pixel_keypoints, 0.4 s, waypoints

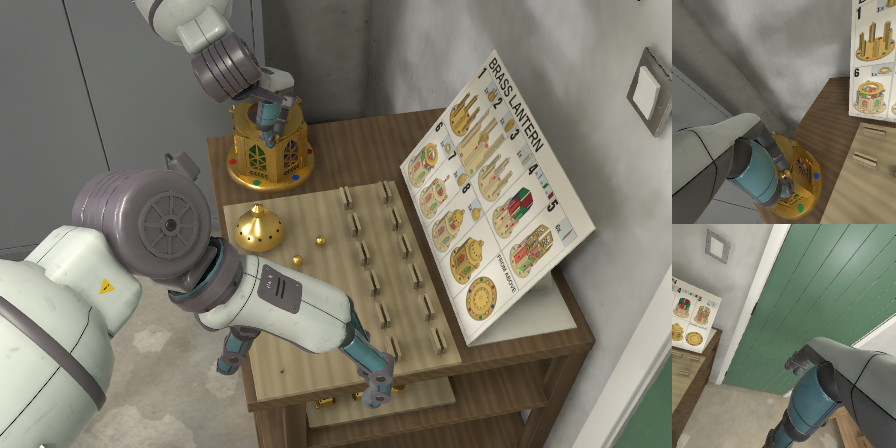R -35 142 778, -2 66 75, 99 11 -7, 119, tips 21 -14 152, 30 130 154, 6 130 155. L -111 -164 1428, -3 65 76, -33 71 -62, 3, tips 22 -41 153, 24 -74 154, 9 -54 89. Base. Camera 1109, 2 -66 -75

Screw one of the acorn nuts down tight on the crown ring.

R462606501394702501534728501t500500500m500500500 L434282501433364504442360498t501488496i502511496m500500493 B500500500
